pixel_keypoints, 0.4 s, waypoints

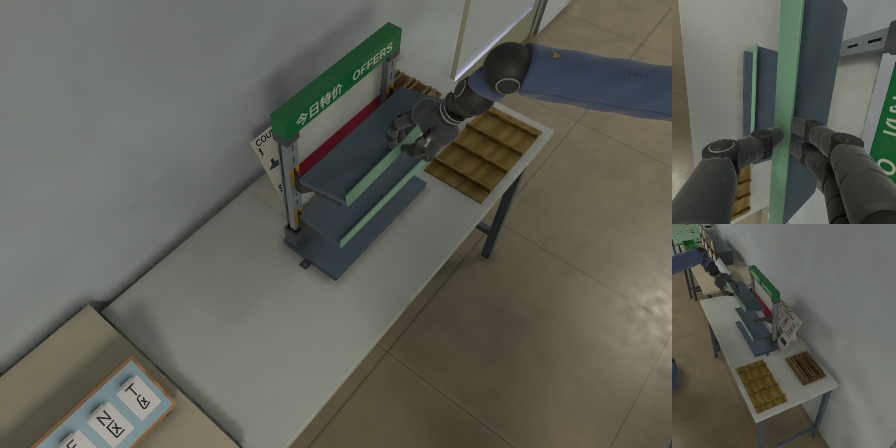R 157 -186 1321, -42 23 88, -67 -73 -12, 2, tips 0 -12 175, 15 13 179, -15 13 179. Base. Camera 1399, -1 -58 -81

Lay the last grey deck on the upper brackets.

R590338529564370527560362527t500518492i500478489m500477489 B500500500
